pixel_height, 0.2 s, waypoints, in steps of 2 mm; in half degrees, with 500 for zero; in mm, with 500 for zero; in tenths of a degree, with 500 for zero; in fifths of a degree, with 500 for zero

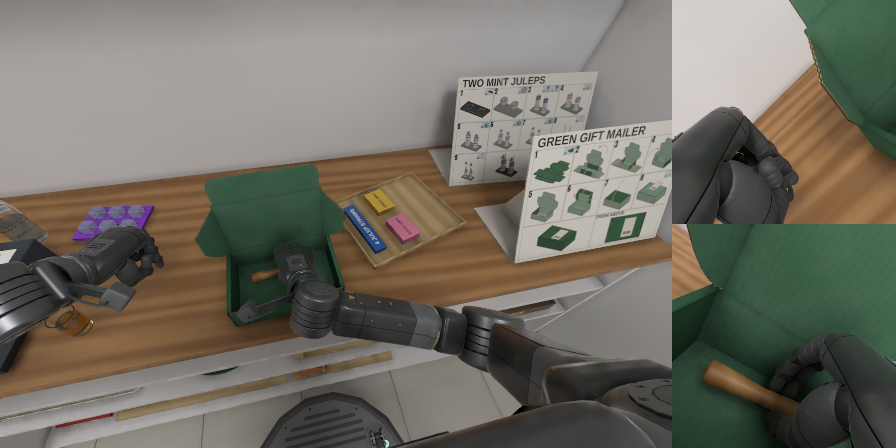R -115 562 332, -23 92 32, -24 -38 90, 17, tips 14 32 123, 24 63 125, 6 65 126, -10 43 56, -22 42 51. L -330 444 274, 1 96 26, -5 26 -96, 0, tips 21 -44 80, 18 -48 124, 6 -44 74, -10 -40 66, -22 -39 60. Base. Head -12 48. Camera 1384, 1 77 64, 100 -1 0

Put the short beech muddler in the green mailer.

R284268411500500500516t501489501i500505500m500504499r500497506l501498506 L156263470500500500500t500500500i499499500m500500500r500500500l500500500 B499500500 E501500
